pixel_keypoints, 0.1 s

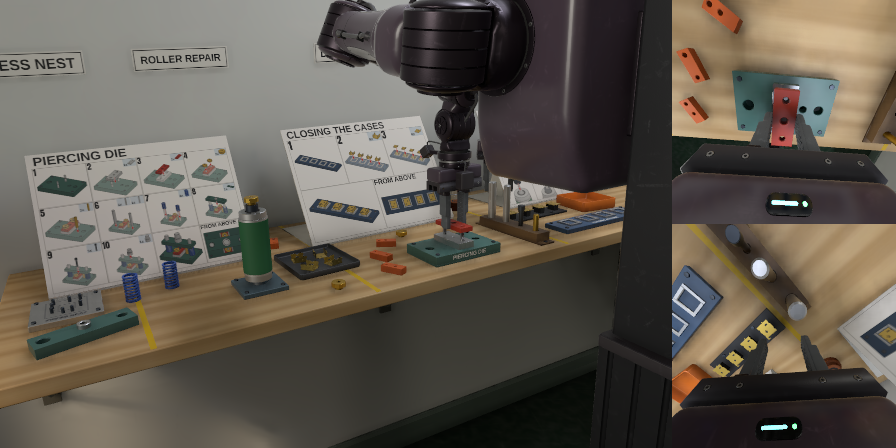R 418 -97 1373, 5 96 28, -98 -1 21, 48. L 256 -6 1155, 5 96 27, 90 -17 41, 31. Base. Camera 399, -5 -96 -28

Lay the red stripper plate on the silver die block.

R662373500 L616416501619496495612498507 B500500500
